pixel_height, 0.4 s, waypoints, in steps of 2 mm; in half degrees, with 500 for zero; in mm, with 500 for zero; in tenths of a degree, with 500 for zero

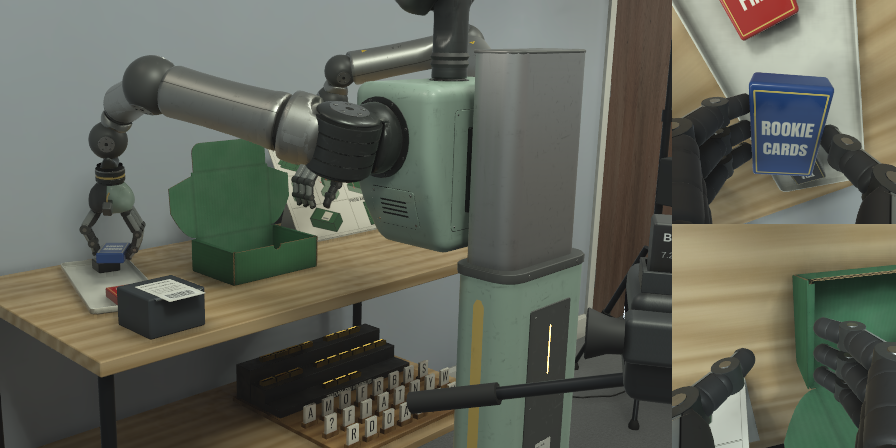R -40 399 1990, -14 98 -12, -71 -18 -68, 48, tips 0 -33 145, 23 32 147, 0 32 147, -23 32 147. L -460 458 1751, -2 99 12, -100 -1 -7, 52, tips 0 37 145, 23 -32 147, 0 -32 146, -23 -32 146. Base. Camera 1302, 0 22 97, 100 -1 0

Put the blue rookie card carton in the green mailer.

R316199452500500500501t500500500i500500500m500500500r500500500 L171231439501453499485t500491499i500506499m500504500r500504500 B500500500
